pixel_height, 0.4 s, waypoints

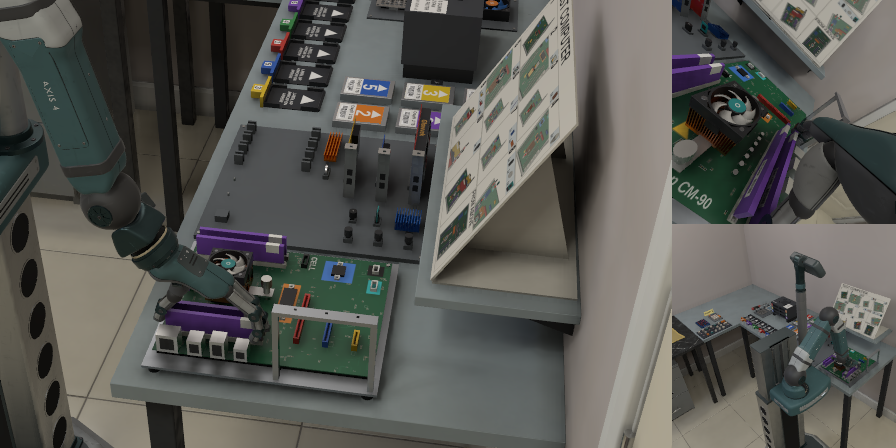R -151 999 1085, 1 100 0, 98 -1 -20, 96, tips 16 -24 115, 21 125 112, 5 113 119. Base. Camera 1040, 1 60 80, 100 -2 0

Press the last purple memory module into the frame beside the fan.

R210325043500500501500t500497498i500504497m500503497 B500500500
